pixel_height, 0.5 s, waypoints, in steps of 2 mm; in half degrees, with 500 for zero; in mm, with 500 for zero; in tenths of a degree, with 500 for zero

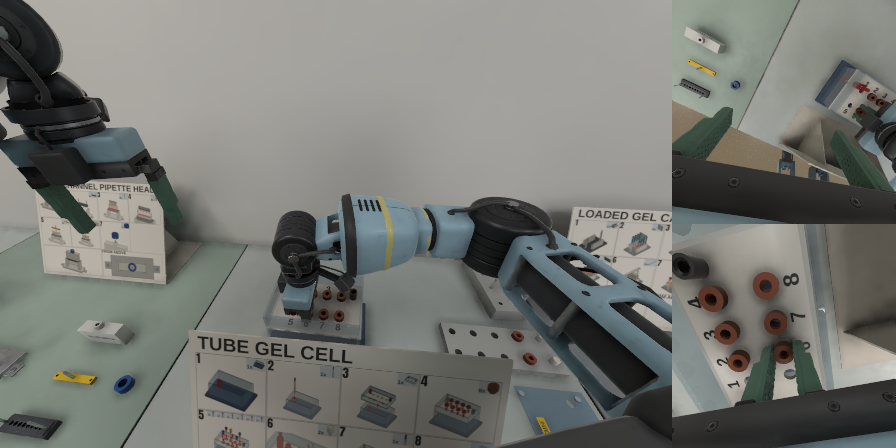R -62 444 276, 1 100 1, -11 1 -99, 21. L -302 192 267, 0 100 0, 99 0 17, 110. Base. Camera 1404, 0 60 80, 100 0 0

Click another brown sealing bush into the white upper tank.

R307310480500500500480 L129218606 B500500500
